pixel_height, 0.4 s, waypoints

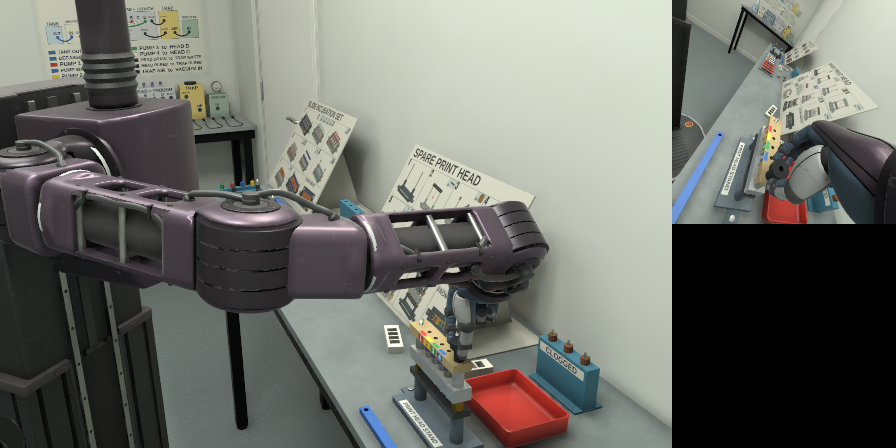R 142 404 713, -7 100 3, 1 -3 100, 20, tips 13 21 104, 21 53 106, 5 54 105, -8 34 55, -18 33 50. Base. Camera 559, -1 33 95, 100 3 0

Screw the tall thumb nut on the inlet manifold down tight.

R459341155500500500481t503526491i497483495m500487495r500500498l500500498
